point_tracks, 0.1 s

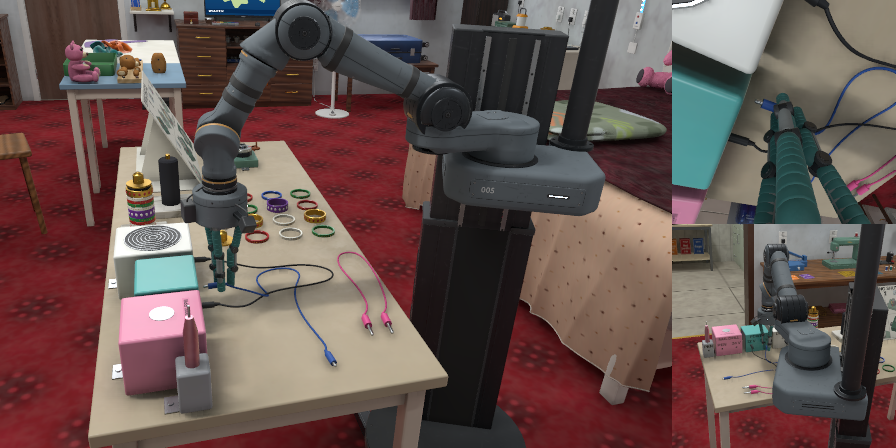R -225 114 1150, -5 90 42, 8 -42 90, 14. Base. Camera 652, 5 -90 -43
0: (220.3, 225.9, 1.099)
1: (220.1, 284.7, 1.134)
2: (224.4, 275.9, 1.165)
base: (0.000, 0.000, 0.000)

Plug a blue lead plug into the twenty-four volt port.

0: (217.9, 226.3, 1.097)
1: (218.6, 283.3, 1.139)
2: (221.3, 278.1, 1.157)
